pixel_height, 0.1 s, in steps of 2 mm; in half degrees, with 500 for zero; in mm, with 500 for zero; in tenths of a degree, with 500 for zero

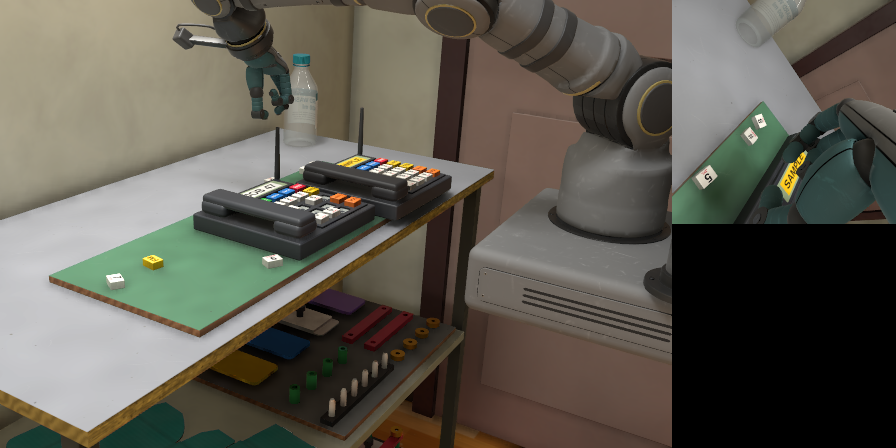R -81 267 1111, 11 99 -6, 49 0 87, 13, tips 14 21 91, 15 57 91, 5 37 63. Base. Camera 1094, 1 36 93, 100 -4 0

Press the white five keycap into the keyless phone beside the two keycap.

R271136398499518498501t500500500i500500500m500500499 B500500500
